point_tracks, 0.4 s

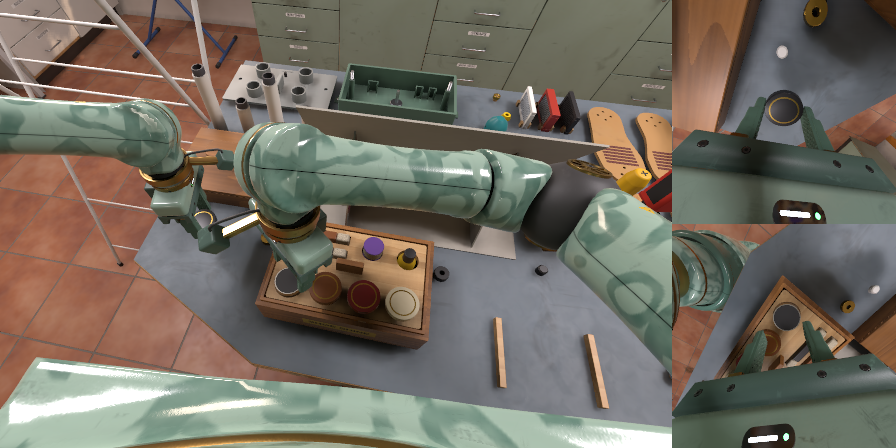R -63 64 470, -8 56 82, -62 -67 40, 51. L -249 -9 595, 0 53 85, 6 85 -53, 50. Base. Head 6 59. Camera 571, 0 -52 -86
0: (288.2, 219.9, 0.371)
1: (305.9, 285.4, 0.455)
2: (278.1, 249.8, 0.484)
10: (172.1, 175.9, 0.493)
11: (196.8, 234.6, 0.576)
12: (203.1, 202.9, 0.613)
base: (0.000, 0.000, 0.000)
head: (0.098, 1.029)

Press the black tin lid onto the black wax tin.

0: (354.5, 218.2, 0.362)
1: (360.0, 285.7, 0.446)
2: (331.7, 247.6, 0.477)
10: (196.0, 177.1, 0.431)
11: (220.0, 239.9, 0.517)
12: (224.7, 209.6, 0.549)
